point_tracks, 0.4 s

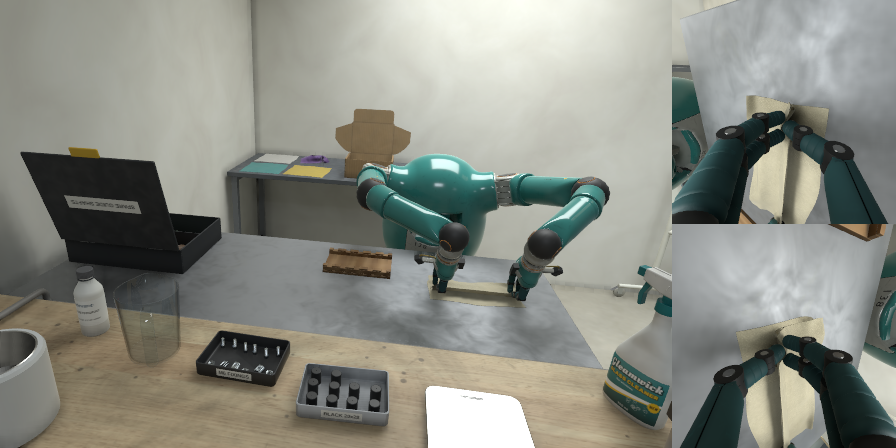R 296 170 1233, 4 59 81, 13 -80 58, 0, tips 0 -8 146, 12 7 147, -12 6 147. L 502 188 1208, 4 60 80, -13 80 -59, 0, tips 0 7 146, 12 -7 147, -12 -6 147. Base. Camera 621, 3 -93 -36
0: (445.4, 260.8, 1.136)
1: (438.6, 285.8, 1.227)
2: (438.5, 279.6, 1.239)
3: (0.000, -0.008, 0.146)
4: (0.012, 0.007, 0.147)
5: (-0.012, 0.006, 0.147)
10: (528.0, 268.1, 1.112)
11: (514.7, 293.4, 1.202)
12: (513.9, 287.0, 1.214)
13: (0.000, 0.007, 0.146)
14: (0.012, -0.007, 0.147)
15: (-0.012, -0.006, 0.147)
base: (0.000, 0.000, 0.000)

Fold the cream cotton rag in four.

0: (445.5, 260.9, 1.132)
1: (438.7, 291.0, 1.214)
2: (438.5, 274.7, 1.244)
3: (0.000, -0.025, 0.146)
4: (0.012, 0.024, 0.147)
5: (-0.012, 0.024, 0.147)
10: (528.5, 268.1, 1.108)
11: (515.9, 298.7, 1.188)
12: (513.7, 282.0, 1.219)
13: (0.000, 0.026, 0.146)
14: (0.012, -0.024, 0.147)
15: (-0.012, -0.024, 0.147)
